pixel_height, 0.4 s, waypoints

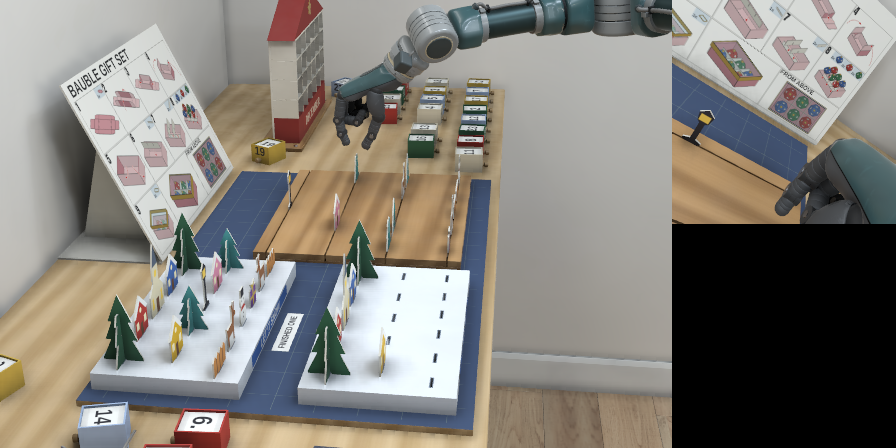R 21 542 1634, -10 99 2, -94 -11 31, 9, tips 15 30 124, 15 64 126, 7 43 74, -10 40 66, -21 39 59. Base. Camera 654, -1 39 92, 100 2 0

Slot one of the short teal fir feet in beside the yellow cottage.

R354141092500501500501t500500500i500500500m500500500r500500500l500500499
